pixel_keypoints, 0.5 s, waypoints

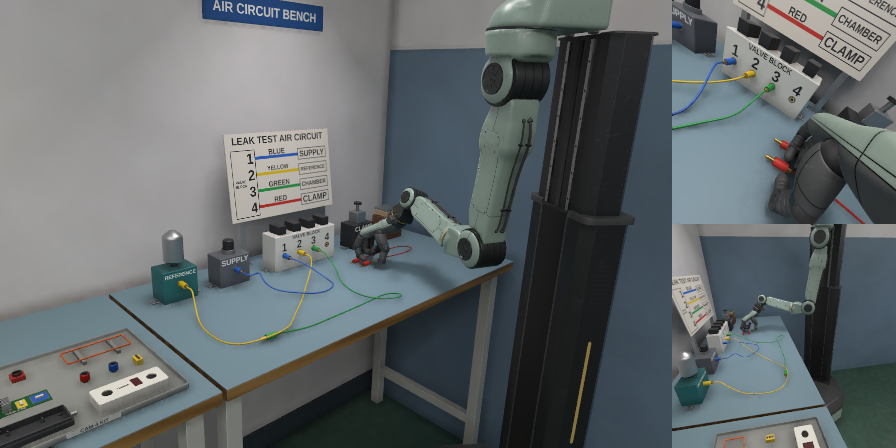R 109 129 1675, -12 98 17, -75 -20 63, 11, tips 22 35 129, 23 79 131, 8 52 90, -13 48 80. Base. Camera 1413, 3 -96 -28

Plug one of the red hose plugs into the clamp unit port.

R539510499539565497529560500t499499499i500500500m500501500r500500500 B500500500
